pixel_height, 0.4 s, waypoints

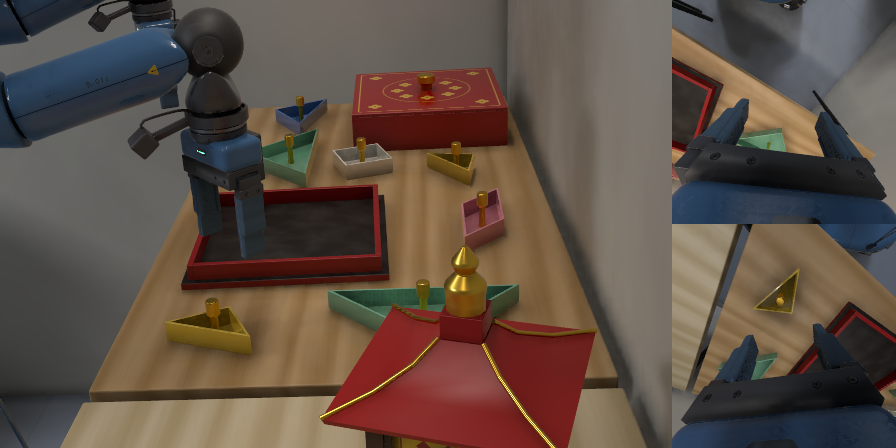R -151 444 995, 0 100 0, -64 0 77, 78. L -313 412 1510, 0 100 0, -34 0 94, 94. Base. Camera 573, -3 40 91, 100 7 0

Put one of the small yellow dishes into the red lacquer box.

R209286073500483499500 L162092162
